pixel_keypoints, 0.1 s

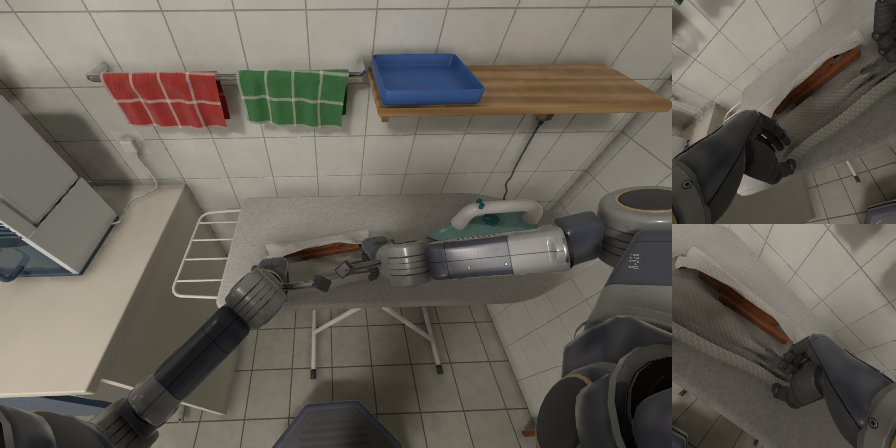R 84 114 667, 0 65 76, -17 -75 64, 22, tips 15 29 124, 21 66 125, 4 65 125, -13 65 122, -28 66 109. L -124 155 633, 0 64 77, 16 76 -63, 21, tips 15 -29 124, 21 -66 125, 4 -65 125, -13 -65 122, -28 -67 109. Base. Camera 1494, 0 -64 -77

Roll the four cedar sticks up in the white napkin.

R538526496535576501530559494t500504499i500498500m500499500r500498500l500498500 L440558498449607502447587495t500497499i500502499m500501500r500502500l501502500 B500500500
